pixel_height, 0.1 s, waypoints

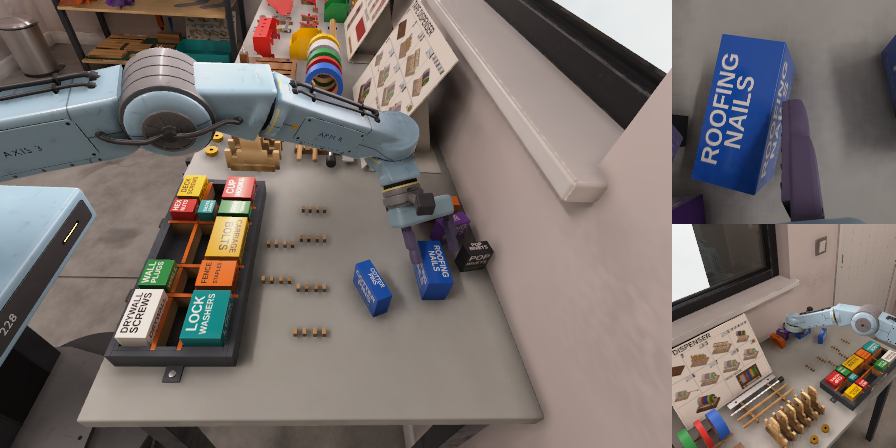R 162 449 360, 29 68 -68, -92 0 -39, 65. Base. Camera 510, 4 73 69, 100 -6 0

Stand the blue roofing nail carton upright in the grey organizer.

R417258051501501501500 B500500500
